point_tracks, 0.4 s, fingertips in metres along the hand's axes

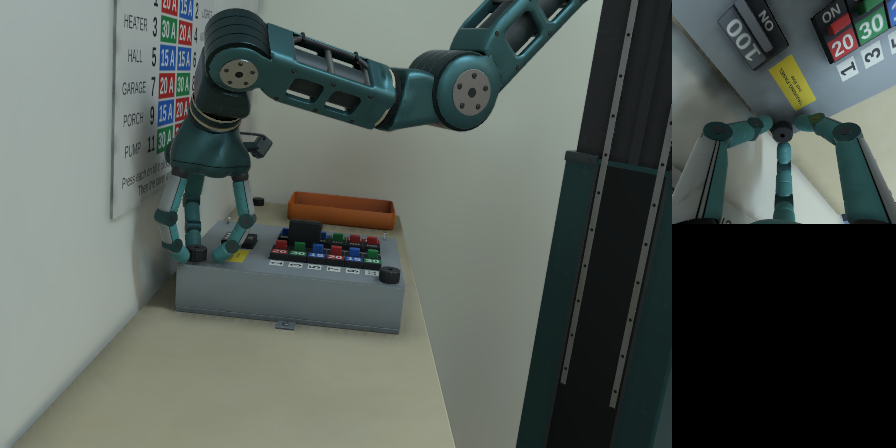R -163 27 792, -15 96 23, 41 27 -87, 33, tips 0 -25 152, 21 12 152, -22 12 152. Base. Camera 300, 10 -97 -23
0: (208.0, 146.2, 0.764)
1: (192.5, 239.7, 0.815)
2: (203.0, 253.0, 0.769)
3 thumb: (0.000, -0.025, 0.152)
4 index: (0.021, 0.012, 0.152)
5 middle: (-0.022, 0.012, 0.152)
base: (0.000, 0.000, 0.000)

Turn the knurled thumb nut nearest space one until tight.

0: (214.5, 145.1, 0.779)
1: (195.9, 236.3, 0.829)
2: (208.5, 249.7, 0.784)
5 middle: (-0.021, 0.012, 0.152)
